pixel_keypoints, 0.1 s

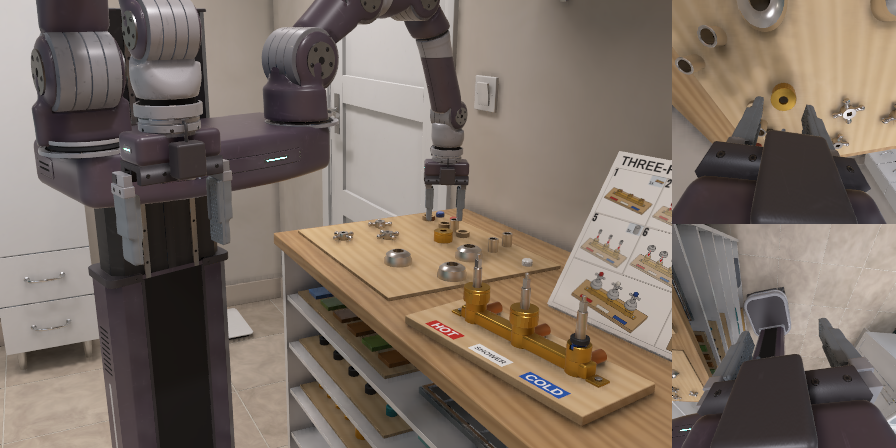R -173 19 745, 1 96 29, -77 19 -61, 94. L 244 -22 1528, 0 96 29, -100 -2 7, 56. Base. Camera 491, -1 -96 -29

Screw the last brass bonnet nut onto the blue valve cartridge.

R335362500 L609413502 B500500500
